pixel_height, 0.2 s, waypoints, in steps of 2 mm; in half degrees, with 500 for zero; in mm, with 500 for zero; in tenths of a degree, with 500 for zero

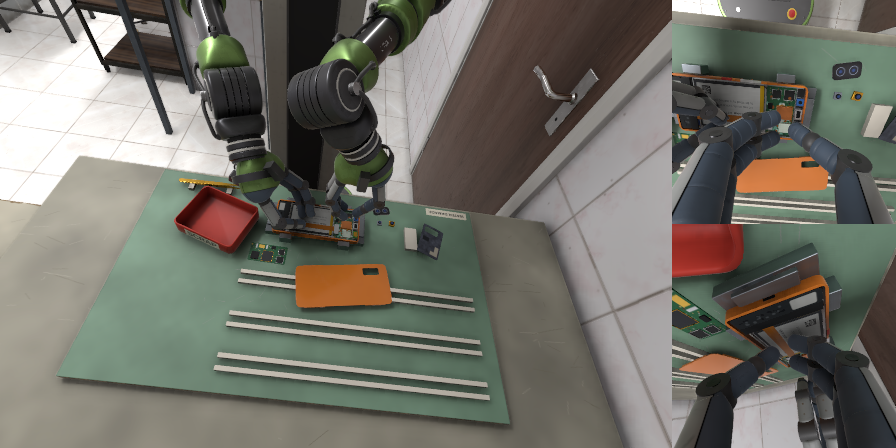R -2 496 354, 62 77 -12, 32 -11 94, 8, tips 0 -13 145, 12 12 147, -12 12 147. L 86 470 357, -1 100 0, 100 1 -8, 7, tips 0 13 145, 12 -12 146, -12 -11 147. Base. Camera 1388, 10 82 57, 99 -13 0

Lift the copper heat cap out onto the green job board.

R301217441500500501504t500500500i500508504m500500500 L349210459500501500501t500500500i500499500m500500500 B500500500
